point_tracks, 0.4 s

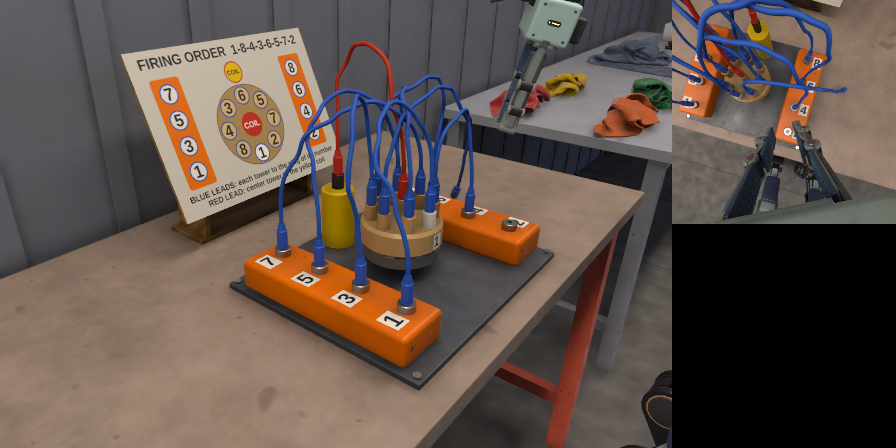R 277 -174 896, -22 83 51, 17 -48 86, 32. Base. Camera 1311, 0 -89 -45
0: (539.0, 38.9, 0.835)
1: (510.2, 119.2, 0.873)
2: (507.1, 109.0, 0.918)
base: (0.000, 0.000, 0.000)

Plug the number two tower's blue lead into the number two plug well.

0: (545.5, 24.7, 0.891)
1: (521.4, 101.7, 0.923)
2: (508.6, 92.2, 0.967)
